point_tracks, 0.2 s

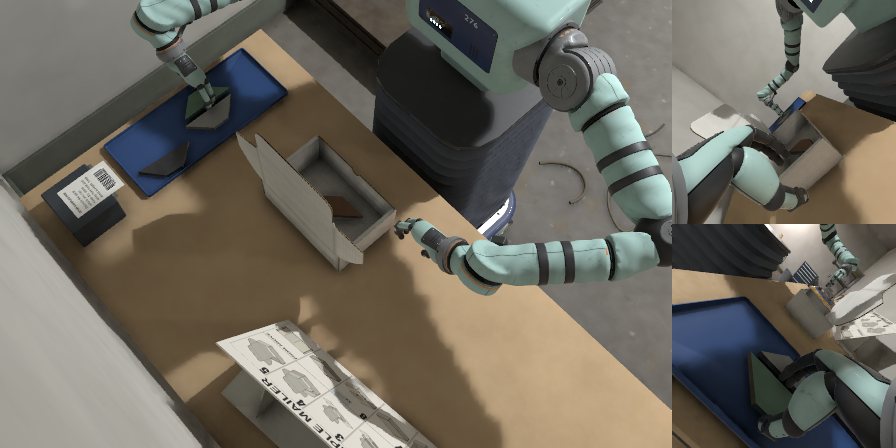R -306 -295 1626, 1 42 91, 66 67 -32, 49, tips 13 8 104, 18 70 105, 3 70 105. L 148 34 1342, -19 23 95, 71 71 -3, 40, tips 12 -13 105, 17 -66 105, 3 -65 105. Base. Camera 2194, 1 -40 -92
0: (189.6, 60.1, 1.517)
1: (191.0, 83.9, 1.637)
2: (209.3, 102.6, 1.615)
3: (0.013, 0.008, 0.104)
4: (0.018, 0.070, 0.105)
5: (0.003, 0.070, 0.105)
10: (435.2, 226.9, 1.227)
11: (425.5, 252.6, 1.341)
12: (402.9, 230.1, 1.342)
13: (0.012, -0.013, 0.105)
14: (0.017, -0.066, 0.105)
15: (0.003, -0.065, 0.105)
base: (0.000, 0.000, 0.000)

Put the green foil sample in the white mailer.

0: (190.3, 61.9, 1.523)
1: (191.4, 85.5, 1.643)
2: (209.8, 104.3, 1.621)
3: (0.013, 0.009, 0.104)
4: (0.018, 0.069, 0.105)
10: (435.5, 226.9, 1.227)
11: (425.8, 252.7, 1.341)
12: (403.1, 229.9, 1.343)
14: (0.017, -0.065, 0.105)
15: (0.003, -0.066, 0.105)
